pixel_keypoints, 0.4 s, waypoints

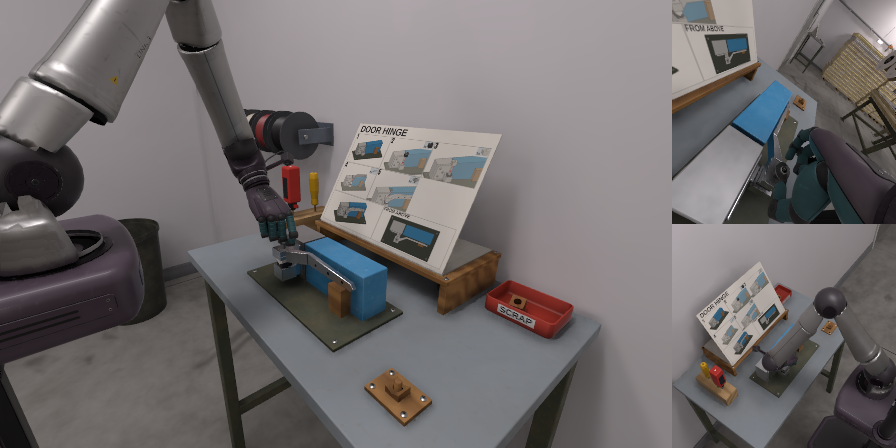R -121 46 758, 6 93 38, 61 26 -74, 20, tips 17 23 106, 17 71 107, 6 43 71, -10 40 62, -22 39 56. Base. Camera 416, -1 -94 -35

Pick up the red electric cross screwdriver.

R437412470438488476449496468t500500500i500500500m500500503r500500504l501500503 B500500500
